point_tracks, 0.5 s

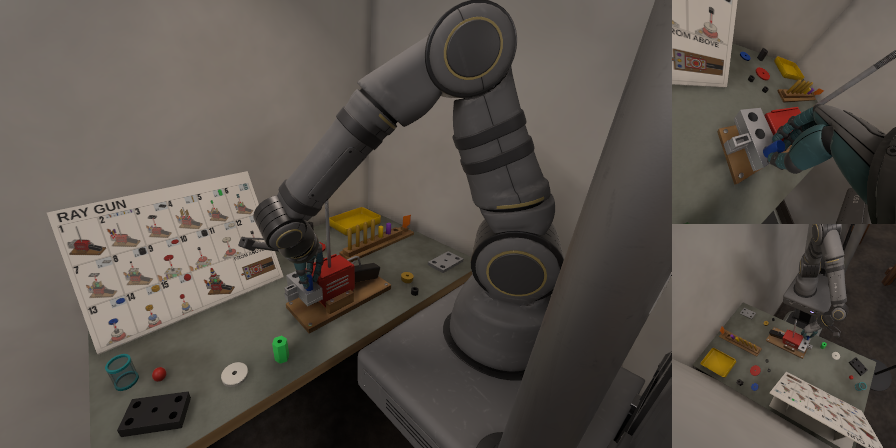R -55 112 643, -2 87 49, 40 -44 80, 12, tips 12 25 104, 20 51 106, 5 48 105. Base. Camera 507, -3 -89 -45
0: (306.8, 227.0, 0.584)
1: (304.6, 282.4, 0.630)
2: (311.9, 273.3, 0.656)
3: (0.012, 0.025, 0.104)
4: (0.020, 0.051, 0.106)
5: (0.005, 0.048, 0.105)
base: (0.000, 0.000, 0.000)

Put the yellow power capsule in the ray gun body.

0: (294.3, 176.6, 0.618)
1: (291.1, 235.5, 0.652)
2: (302.1, 223.8, 0.698)
3: (0.013, 0.016, 0.104)
4: (0.020, 0.063, 0.106)
5: (0.005, 0.063, 0.105)
